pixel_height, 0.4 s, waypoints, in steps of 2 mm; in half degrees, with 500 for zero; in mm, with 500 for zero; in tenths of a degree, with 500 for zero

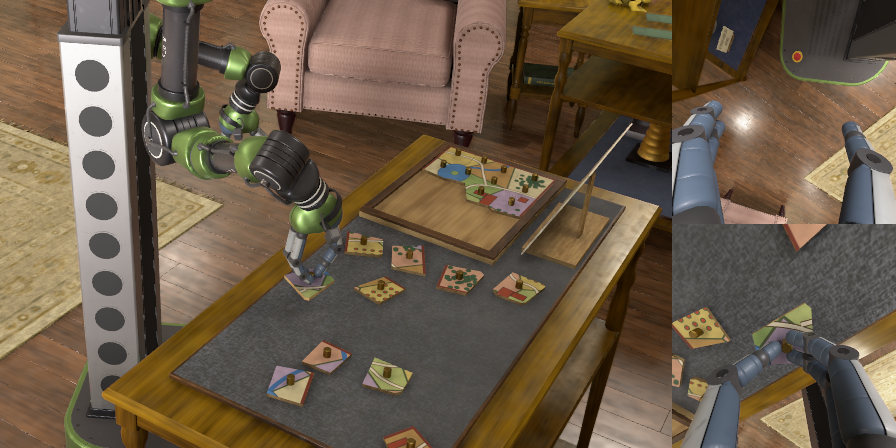R 17 950 1400, -1 100 -1, -89 -1 -46, 4, tips 0 -11 145, 12 10 146, -12 9 146. L -141 1087 2024, 16 99 -1, -99 16 4, 126, tips 0 75 145, 12 -74 147, -12 -74 147. Base. Camera 1826, 3 52 85, 100 -6 0

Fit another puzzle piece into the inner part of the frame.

R370231438501477499498t500501499i500499499m500499499 L246164369500500500500 B500500500
